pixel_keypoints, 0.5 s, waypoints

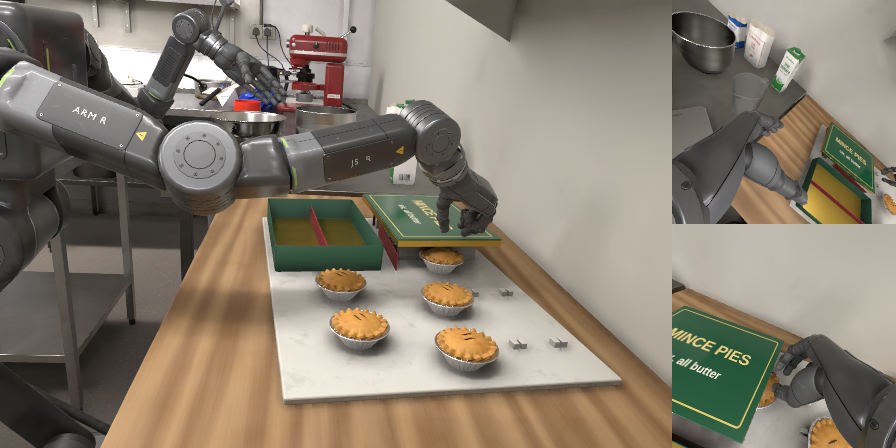R 201 3 867, -13 71 69, 98 0 18, 18, tips 15 30 125, 24 63 125, 6 64 126, -10 41 65, -22 39 59. L -165 -320 1203, 54 74 -40, -54 -6 -84, 96, tips 15 12 123, 21 -106 124, 4 -106 125, -13 -107 122, -28 -104 102. Base. Camera 375, 7 -94 -33

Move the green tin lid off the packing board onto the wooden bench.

R640418501603501499632501502t499483502i498520503m499485485r500500500l500500499 L405248500412284500445304500 B500500500
